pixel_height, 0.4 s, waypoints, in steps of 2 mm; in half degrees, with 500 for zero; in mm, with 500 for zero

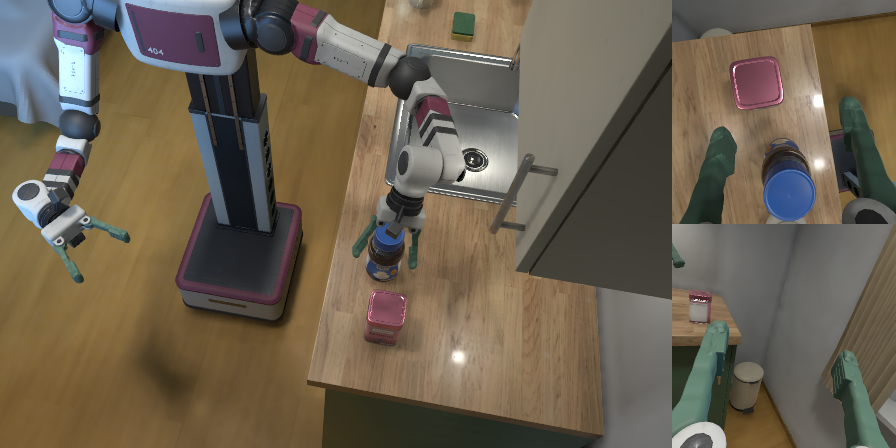R -422 1036 556, 78 -4 -62, -62 -1 -78, 100. L 132 1041 569, -21 89 -40, -98 -18 11, 100. Camera 2162, 3 85 52, 100 -3 0

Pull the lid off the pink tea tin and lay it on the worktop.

R100254563500500500500 L393270550480503482500
